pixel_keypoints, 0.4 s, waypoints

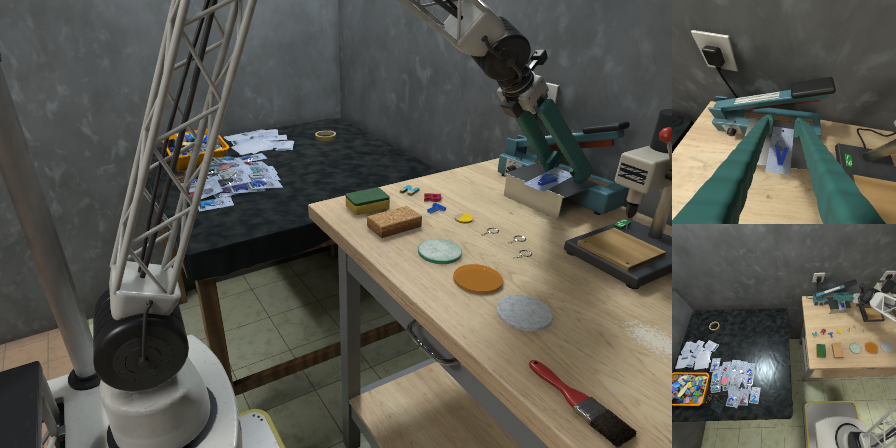R 551 -139 1177, 61 46 65, 51 40 -76, 55. Camera 1421, -2 -88 -47

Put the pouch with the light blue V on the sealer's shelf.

R717368510720404507745416512
